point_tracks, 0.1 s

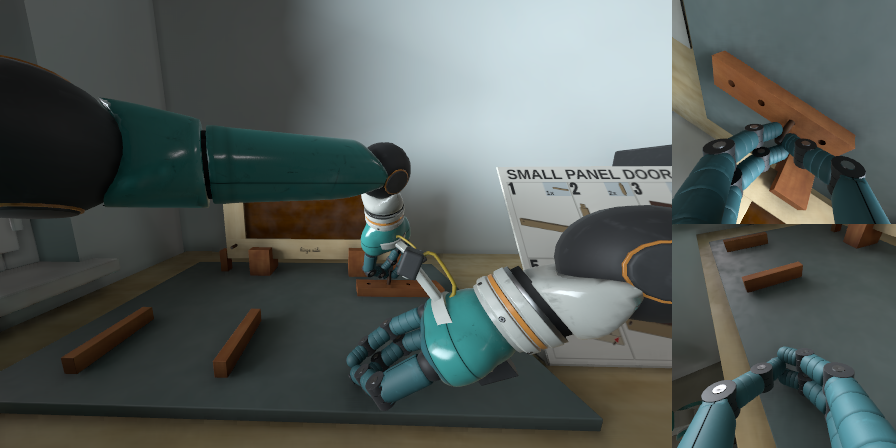R 31 160 248, -68 58 44, 43 -18 89, 0, tips 0 -7 144, 12 2 146, -12 1 143. L 104 96 456, 18 71 68, -87 44 -22, 0, tips 0 7 144, 12 -10 147, -12 -2 144. Base. Head 3 10. Camera 237, 0 -98 -18
0: (464.7, 326.9, 0.194)
1: (359.7, 374.4, 0.239)
2: (365.4, 360.8, 0.257)
3: (0.000, -0.007, 0.144)
4: (0.012, 0.002, 0.146)
5: (-0.012, 0.001, 0.143)
10: (384.1, 229.4, 0.375)
11: (382.1, 272.5, 0.454)
12: (390.1, 267.7, 0.458)
13: (0.000, 0.007, 0.144)
14: (0.012, -0.010, 0.147)
15: (-0.012, -0.002, 0.144)
base: (0.000, 0.000, 0.000)
head: (0.049, 0.180)

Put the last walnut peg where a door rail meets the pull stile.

0: (463.1, 342.1, 0.196)
1: (360.3, 389.9, 0.239)
2: (366.0, 375.4, 0.256)
3: (0.000, -0.006, 0.144)
5: (-0.012, 0.004, 0.146)
10: (384.0, 229.8, 0.376)
11: (382.0, 272.7, 0.455)
12: (390.1, 268.0, 0.459)
13: (0.000, -0.002, 0.140)
14: (0.012, 0.001, 0.143)
15: (-0.012, 0.001, 0.143)
head: (0.047, 0.180)
